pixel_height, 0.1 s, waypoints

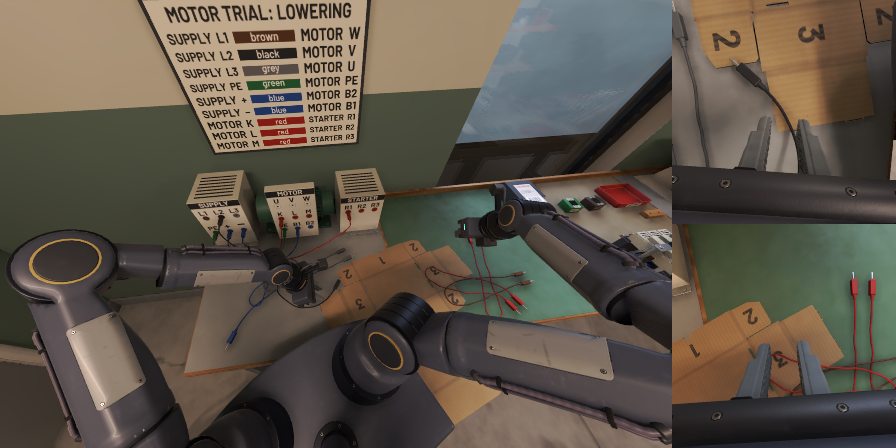R 377 534 386, 2 88 47, 100 0 -4, 24. L -53 676 263, 40 91 6, 16 0 -99, 24. Base. Head -31 52. Camera 749, 0 78 62, 100 0 0

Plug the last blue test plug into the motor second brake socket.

L311293090500517499500 B500500500 E502499
